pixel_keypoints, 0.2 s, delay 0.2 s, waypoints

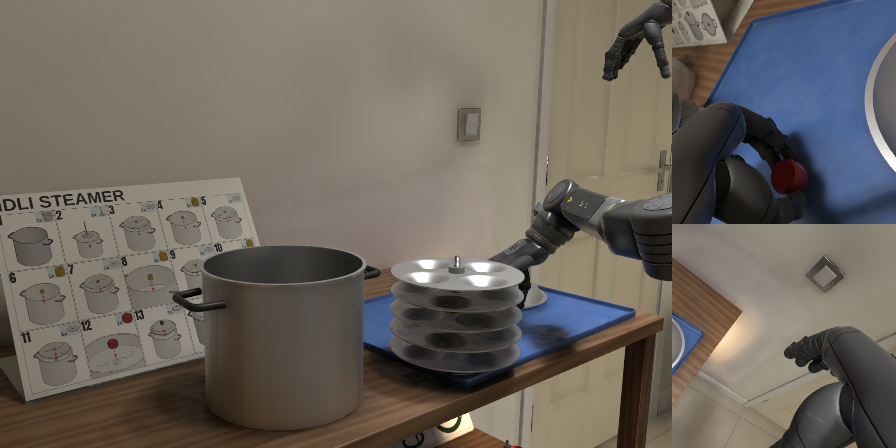R 600 -301 1331, 0 98 18, -64 -14 76, 96, tips 15 -12 123, 21 106 124, 4 106 125, -13 107 122, -28 104 102. L 296 156 1188, 0 98 18, 100 0 -1, 25, tips 15 -27 124, 24 -67 125, 6 -67 124, -10 -40 61, -21 -40 55. Base. Camera 403, 0 -98 -18

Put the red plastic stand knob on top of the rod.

R802181500826273500769276500 L672503496677602497660602497t501487496i499508498m500505498r500500498l500500498 B500500500
